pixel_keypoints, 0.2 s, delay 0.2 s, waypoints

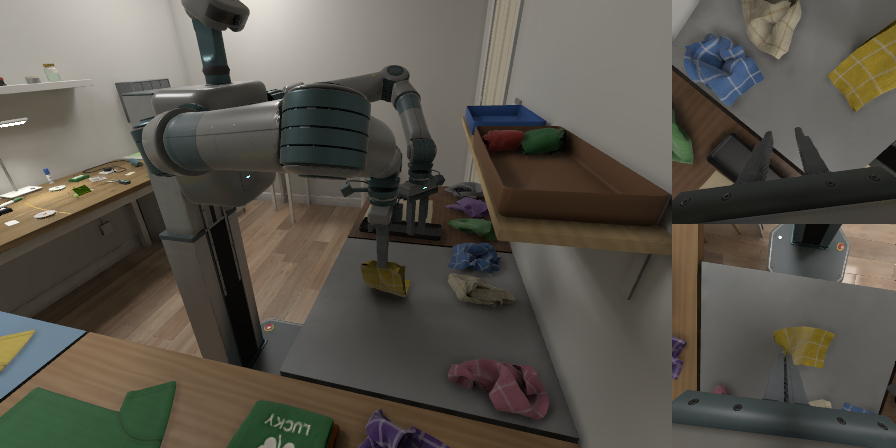R 118 95 812, 6 89 46, 28 -45 85, 2. L 264 16 1058, 5 89 46, -83 30 -48, 41. Camera 1377, -5 -89 -46

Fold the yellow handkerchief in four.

R550458453549526469550522461 L581455499
